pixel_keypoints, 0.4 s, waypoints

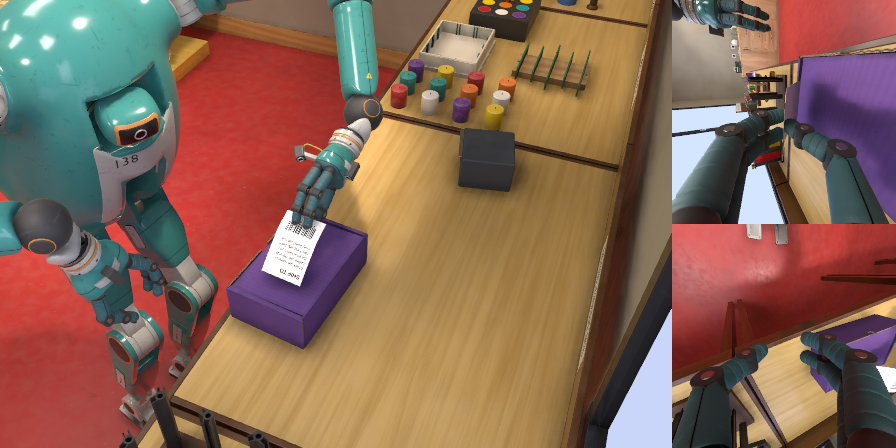R -309 122 1059, 31 51 80, 49 -81 32, 35, tips 0 -27 146, 12 26 147, -12 26 147. L -53 -6 1140, -44 83 -34, 19 45 87, 0, tips 0 8 144, 12 -6 146, -12 -6 146. Base. Camera 933, -1 -73 -68

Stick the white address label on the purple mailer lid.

R261561500294637499316589501t500500500i500500500m500500500 L498420508470511518468505517t500494498i500506497m500506497 B500500500
